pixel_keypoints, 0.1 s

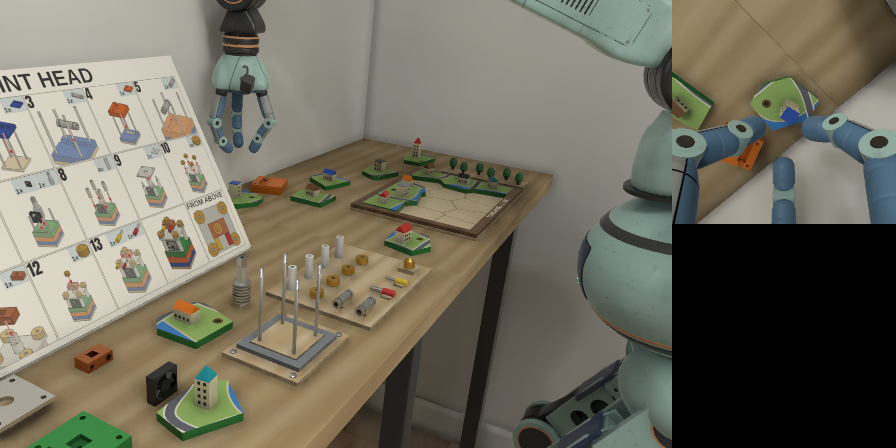R -165 -140 1071, -6 93 36, -96 -15 22, 32, tips 0 -24 147, 21 12 146, -21 12 146. Base. Camera 380, 7 -93 -36

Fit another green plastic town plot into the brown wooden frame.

R403279504415386505390381504t500499500i500499500m500501500 B500500500
